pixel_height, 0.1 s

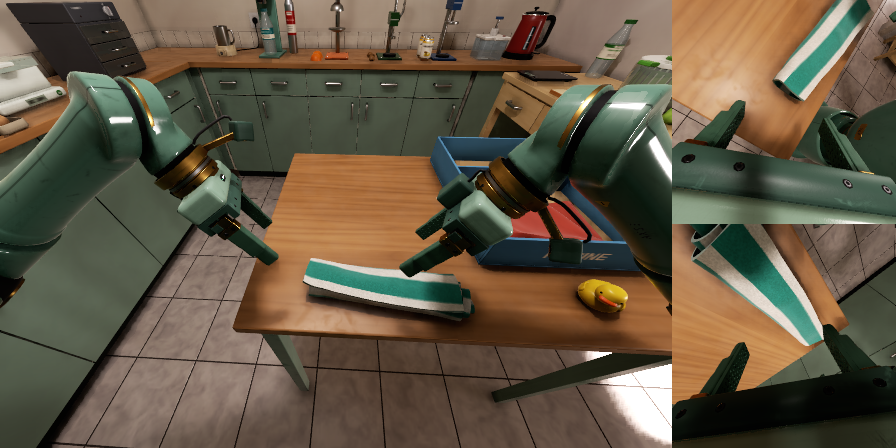R 126 269 212, -49 87 7, -49 -21 -85, 90. L -113 270 235, 51 86 -3, 32 -22 -92, 90. Base. Head 3 46. Camera 395, 0 72 70, 100 0 0

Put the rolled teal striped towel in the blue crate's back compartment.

R423249125500494492500 L279237125502508506500 B500500500
